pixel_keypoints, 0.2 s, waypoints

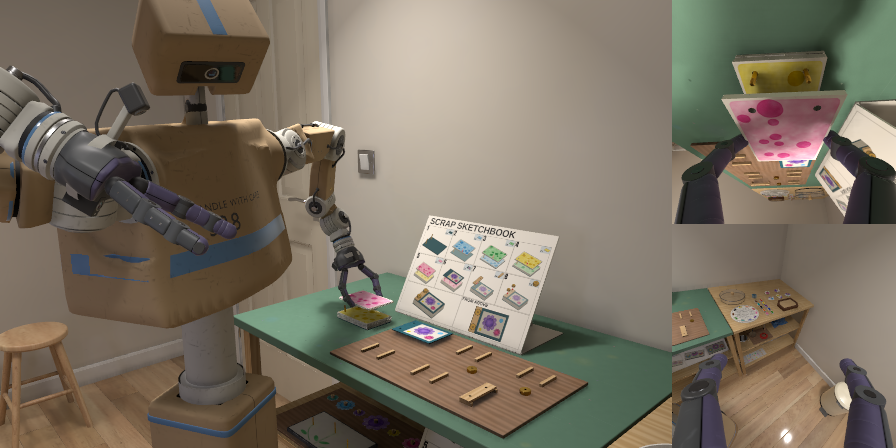R -119 10 548, 86 50 4, 1 6 -100, 126, tips 0 -74 146, 0 74 147. L 80 207 1627, 36 90 -24, 79 -15 60, 84, tips 0 53 146, 0 -48 147. Base. Camera 597, -3 -98 -20

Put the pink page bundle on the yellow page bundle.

R263418500 L512551501539604498515615503t500488500i500520499 B500500500
